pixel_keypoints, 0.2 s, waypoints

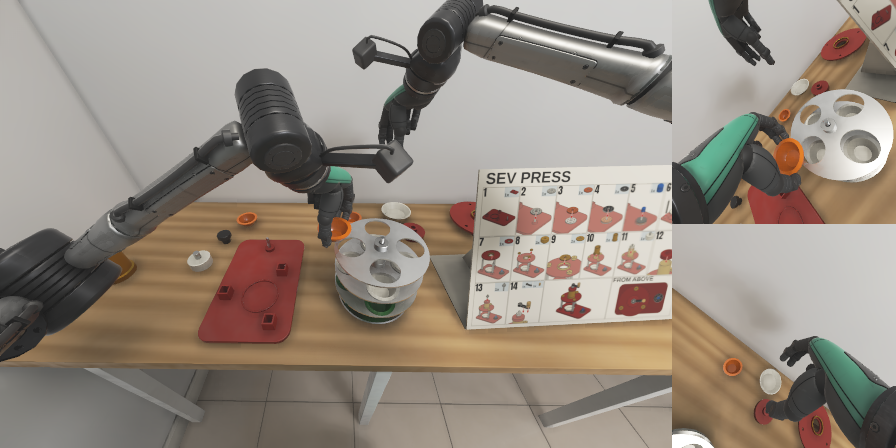R 118 -162 482, 0 76 65, -7 -65 76, 65, tips 15 7 124, 24 87 125, 6 86 125, -10 40 66, -21 39 60. L -2 3 385, 0 76 65, -35 61 -71, 54, tips 15 -11 124, 24 -81 125, 7 -80 125, -10 -41 63, -21 -40 57. Base. Head 0 32. Camera 437, 0 -77 -64

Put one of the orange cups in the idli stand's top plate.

R564289501558398506548376496t500500500i500500500m500500500l500500500 L517412485505529495522492482t500497500i500501500m500502500r500500500l501500501 B500500500 E500499
